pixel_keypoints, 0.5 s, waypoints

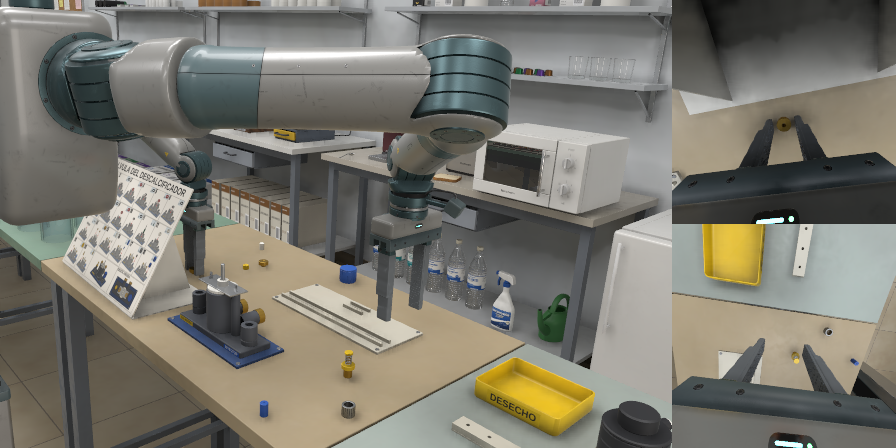R 111 142 1086, -5 96 28, -73 16 -66, 70. L -358 110 1596, -5 96 28, -62 -25 74, 39. Base. Camera 590, 5 -96 -28

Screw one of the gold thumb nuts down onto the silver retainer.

R568524500579613498546631502 L358495500355560495362566505 B500500500
